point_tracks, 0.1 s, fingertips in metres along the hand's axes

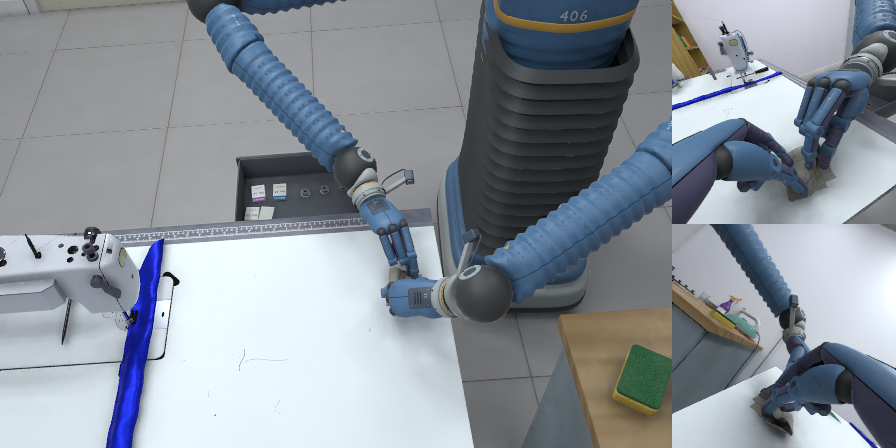R 140 89 1233, 36 92 12, 12 8 -99, 7, tips 16 25 144, 15 61 142, 6 33 78, -9 31 70. L 136 130 1214, 7 16 98, 100 -5 -6, 13, tips 15 -20 145, 15 -62 142, 6 -34 80, -9 -31 70. Camera 1148, -5 -64 -77
0: (387.6, 211.1, 1.218)
1: (408.8, 269.9, 1.246)
2: (412.2, 272.1, 1.219)
3 thumb: (0.016, 0.025, 0.144)
4 index: (0.015, 0.061, 0.142)
5 middle: (0.006, 0.033, 0.078)
6 ring: (-0.009, 0.031, 0.070)
10: (412.5, 289.8, 1.096)
11: (418.3, 293.7, 1.213)
12: (400.4, 294.5, 1.215)
13 thumb: (0.015, -0.020, 0.145)
14 index: (0.015, -0.062, 0.142)
15 middle: (0.006, -0.034, 0.080)
16 ring: (-0.009, -0.031, 0.070)

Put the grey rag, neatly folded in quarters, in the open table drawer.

0: (387.3, 209.9, 1.219)
1: (408.2, 268.6, 1.248)
2: (412.2, 271.1, 1.217)
3 thumb: (0.014, 0.021, 0.144)
5 middle: (0.006, 0.033, 0.080)
10: (412.1, 290.7, 1.100)
11: (418.9, 294.5, 1.217)
12: (400.0, 295.4, 1.219)
13 thumb: (0.013, -0.019, 0.145)
14 index: (0.014, -0.067, 0.143)
15 middle: (0.007, -0.034, 0.081)
16 ring: (-0.009, -0.031, 0.071)
